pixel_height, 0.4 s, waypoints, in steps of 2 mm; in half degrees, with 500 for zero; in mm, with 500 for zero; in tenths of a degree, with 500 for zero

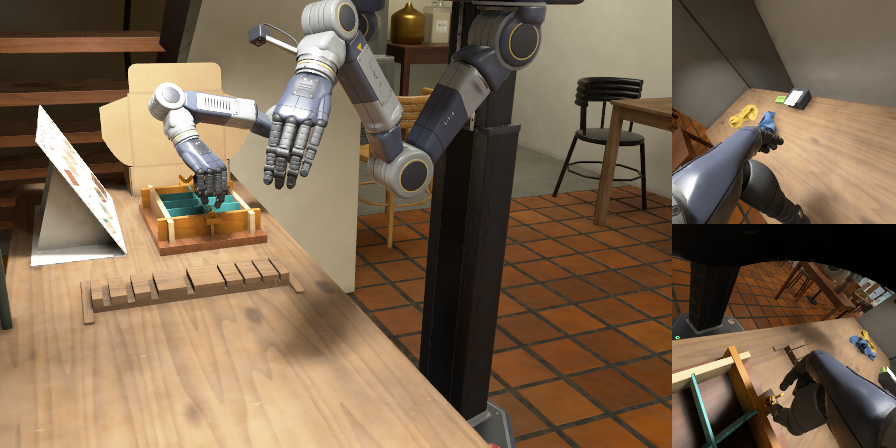R -266 459 1408, 0 100 0, 82 0 -58, 10, tips 14 29 124, 15 65 125, 7 43 74, -10 40 66, -22 39 59. L -73 257 961, -15 99 4, 17 -2 99, 96, tips 15 12 123, 21 -106 124, 4 -106 125, -13 -107 122, -28 -104 102. Base. Camera 1328, 1 34 94, 100 -3 0

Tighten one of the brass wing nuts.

R211208425500488499501t500501500i500500500m500500499r500500499l501500500 L282165536 B500500500
